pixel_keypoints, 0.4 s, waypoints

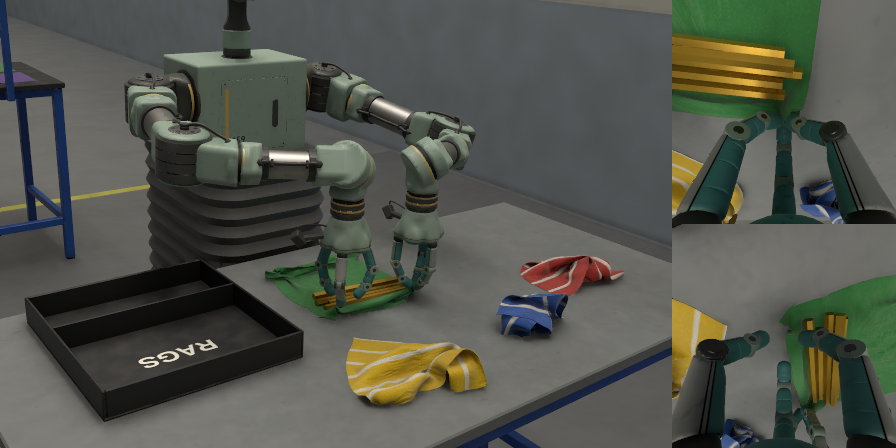R 14 125 1430, -4 94 34, 16 -33 93, 38, tips 0 -27 146, 24 13 146, -24 14 146. L 152 110 1523, -4 94 34, 40 -30 87, 1, tips 0 9 146, 9 -5 147, -6 -3 148. Base. Camera 655, 4 -94 -34

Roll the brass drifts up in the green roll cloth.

R509512502509615500503594503t500500500i501500500m500500500 L582496500582575509572590491t500475484i469517473m532519470 B500500500
